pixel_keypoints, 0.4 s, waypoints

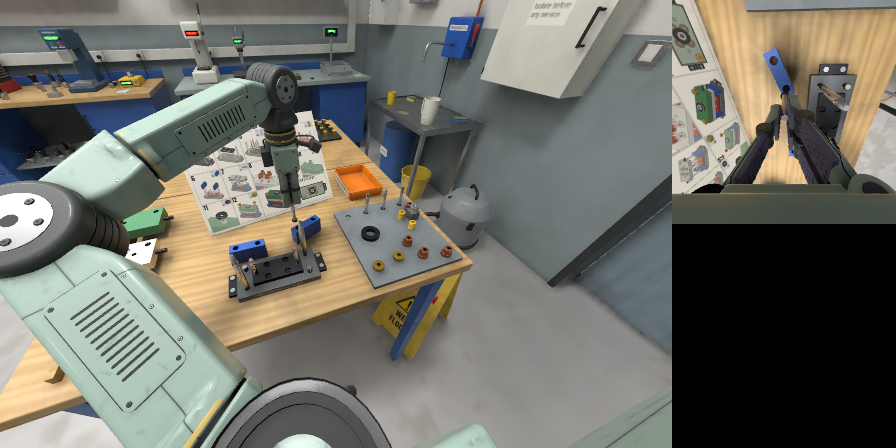R -115 -68 572, 0 73 68, 32 65 -69, 7. Base. Camera 494, 0 -74 -68

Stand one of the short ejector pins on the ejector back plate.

R416440345429502370430514365
